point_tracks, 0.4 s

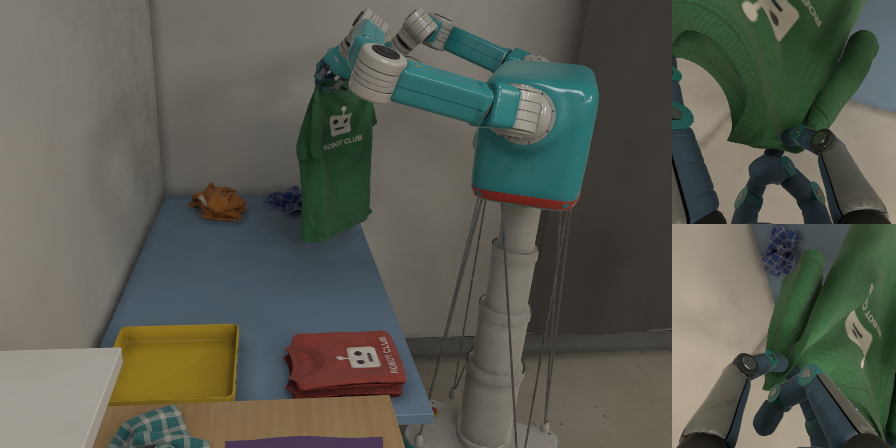R 94 -411 1675, -57 46 68, -65 26 -71, 0, tips 0 -4 121, -17 0 79, 0 9 123, -98 0 106. L -40 -360 1539, -56 46 69, 51 85 -15, 0, tips 0 6 122, 99 0 106, 0 -8 122, 17 0 79. Base. Camera 786, 4 -92 -38
0: (395.7, 49.0, 1.593)
1: (370.7, 76.8, 1.682)
2: (366.4, 77.4, 1.668)
3: (0.000, -0.004, 0.121)
4: (-0.017, 0.000, 0.079)
5: (0.000, 0.009, 0.123)
6: (-0.098, 0.000, 0.106)
10: (345.8, 53.5, 1.456)
11: (321.4, 87.2, 1.537)
12: (317.4, 80.7, 1.540)
13: (0.000, 0.006, 0.122)
14: (0.099, 0.000, 0.106)
15: (0.000, -0.008, 0.122)
16: (0.017, 0.000, 0.079)
base: (0.000, 0.000, 0.000)

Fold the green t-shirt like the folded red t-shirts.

0: (395.9, 49.0, 1.592)
1: (370.8, 76.7, 1.682)
2: (366.5, 77.4, 1.667)
3: (0.000, 0.002, 0.117)
4: (-0.017, 0.000, 0.080)
5: (0.000, 0.002, 0.120)
10: (345.8, 53.5, 1.455)
11: (321.3, 87.1, 1.536)
12: (317.4, 80.8, 1.539)
13: (0.000, 0.002, 0.120)
14: (0.098, 0.000, 0.106)
15: (0.000, 0.001, 0.117)
16: (0.017, 0.000, 0.080)
base: (0.039, -0.006, 0.222)
